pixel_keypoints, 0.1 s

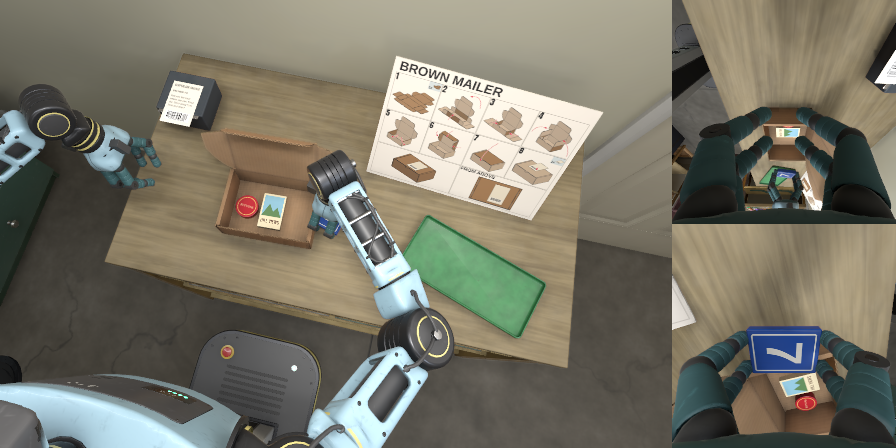R -7 -23 951, 0 28 96, -46 85 -25, 70, tips 19 -43 131, 19 44 131, -19 43 131, -19 -43 131. L -391 -108 887, 30 32 90, 18 -95 27, 25, tips 19 20 131, 19 -21 131, -19 -21 131, -19 21 131. Base. Camera 1840, 0 -27 -96

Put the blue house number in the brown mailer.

R470446505477452503468499505t500514499i500479498m500478498r500520498 L263378500312408499306433501t500500500i500499500m500499500r500500500 B500500500
